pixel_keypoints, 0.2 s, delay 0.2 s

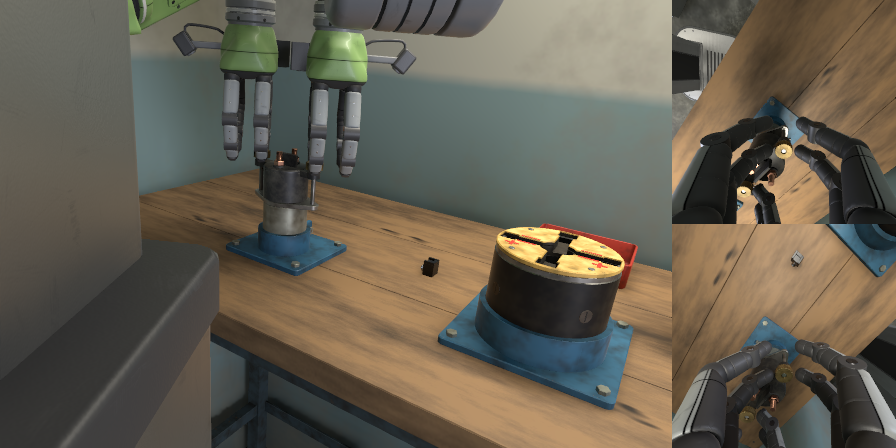R -8 -78 628, -7 94 33, 7 34 -94, 25, tips 18 -21 146, 18 20 147, -18 21 147, -18 -21 146. L -115 -101 669, -8 94 34, -8 -34 94, 25, tips 18 20 146, 18 -20 146, -18 -21 146, -18 21 146. Camera 274, 7 -94 -34

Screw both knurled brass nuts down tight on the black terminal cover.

R499250509485396505500408513t500501500i500500500m500500500r500500500 L415241491408381486417391498t500500500i500500500m500500500r500500500
